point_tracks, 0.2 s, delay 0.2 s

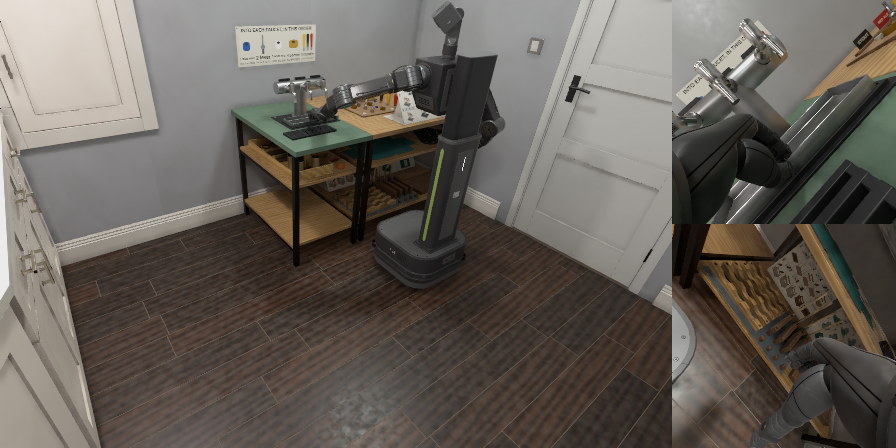R 665 -292 2441, 14 80 58, -68 -34 64, 81, tips 13 -10 103, 18 89 104, 3 90 105, -11 90 102, -24 88 86. L -119 -596 2243, -27 44 86, 30 88 -36, 0, tips 14 -34 104, 18 -46 105, 4 -43 105, -10 -42 102, -22 -39 91. Base. Camera 1515, 5 -84 -55
0: (441.3, 159.3, 2.372)
1: (448.0, 178.7, 2.409)
2: (434.2, 174.4, 2.474)
3: (0.013, -0.010, 0.103)
4: (0.018, 0.089, 0.104)
5: (0.003, 0.090, 0.105)
6: (-0.011, 0.090, 0.102)
7: (-0.024, 0.088, 0.086)
10: (319.3, 105.2, 2.140)
11: (314.9, 121.1, 2.239)
12: (313.9, 118.3, 2.247)
13: (0.014, -0.034, 0.104)
14: (0.018, -0.046, 0.105)
15: (0.004, -0.043, 0.105)
16: (-0.010, -0.042, 0.102)
17: (-0.022, -0.039, 0.091)
base: (0.000, 0.000, 0.000)

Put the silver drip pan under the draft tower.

0: (441.3, 159.3, 2.371)
1: (448.0, 178.6, 2.409)
2: (434.2, 174.3, 2.473)
10: (319.3, 105.3, 2.141)
11: (315.0, 121.4, 2.240)
12: (313.9, 118.3, 2.248)
13: (0.013, -0.032, 0.104)
14: (0.017, -0.049, 0.105)
15: (0.005, -0.046, 0.105)
16: (-0.010, -0.045, 0.101)
17: (-0.022, -0.040, 0.091)
